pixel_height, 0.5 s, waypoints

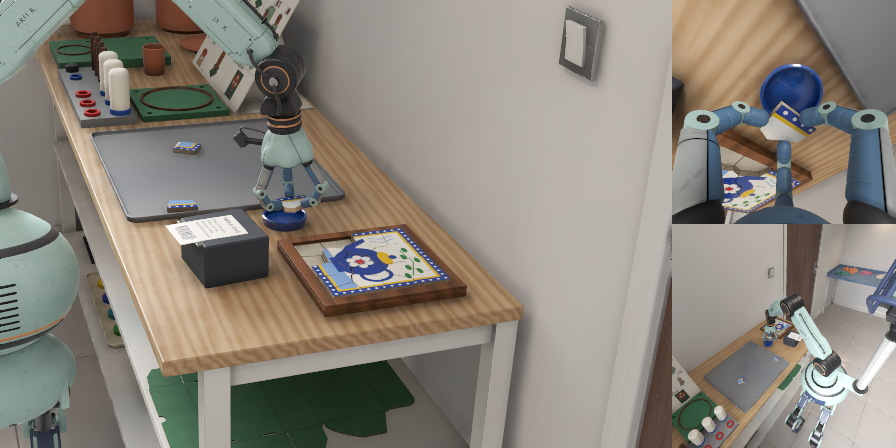R -48 768 1727, 9 99 8, 80 -12 58, 39, tips 0 -27 132, 24 13 133, -24 14 133. Base. Camera 813, 2 42 91, 100 -4 0

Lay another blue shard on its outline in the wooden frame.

R331230039499506499485t500503498i494497497m506496497 B500500500
